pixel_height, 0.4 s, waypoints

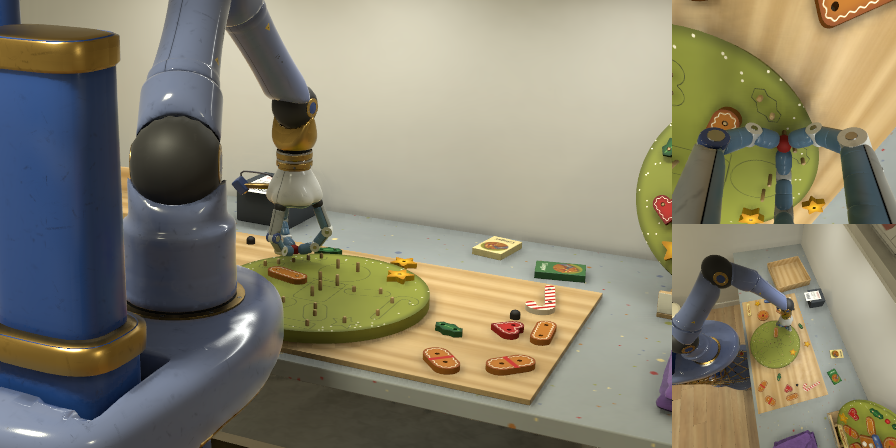R -60 605 1744, 0 100 0, 58 0 82, 13, tips 0 -14 132, 12 7 132, -13 7 132. Base. Camera 650, 0 30 95, 100 -2 0

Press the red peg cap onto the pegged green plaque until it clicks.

R293255039500500500487t500501500i497499498m503499498 B500500500
